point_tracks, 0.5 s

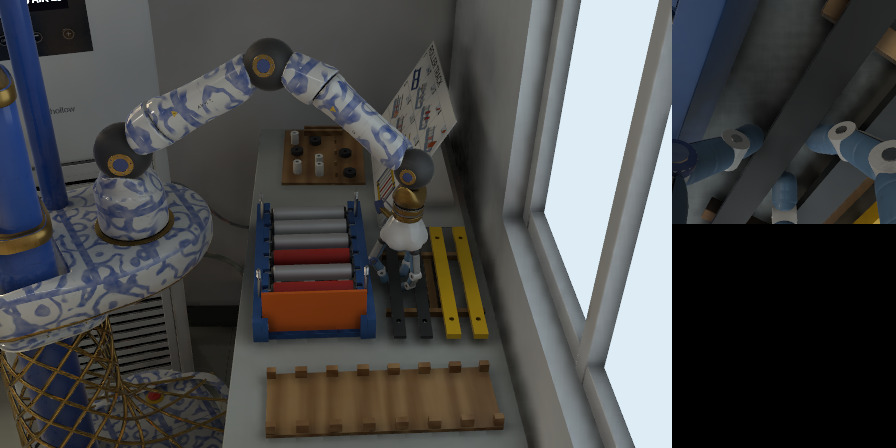R 123 105 1688, -8 82 57, 100 6 5, 33, tips 0 -24 147, 21 13 147, -21 13 147. Base. Camera 1071, 0 -82 -57
0: (404.1, 226.6, 1.620)
1: (383.4, 275.1, 1.687)
2: (409.7, 276.6, 1.690)
3: (0.000, -0.024, 0.147)
4: (0.021, 0.013, 0.147)
5: (-0.021, 0.013, 0.147)
base: (0.000, 0.000, 0.000)

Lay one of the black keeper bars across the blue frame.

0: (404.5, 212.9, 1.602)
1: (388.5, 262.7, 1.670)
2: (405.1, 263.7, 1.671)
3: (0.000, -0.017, 0.144)
4: (0.014, 0.008, 0.144)
5: (-0.014, 0.008, 0.144)
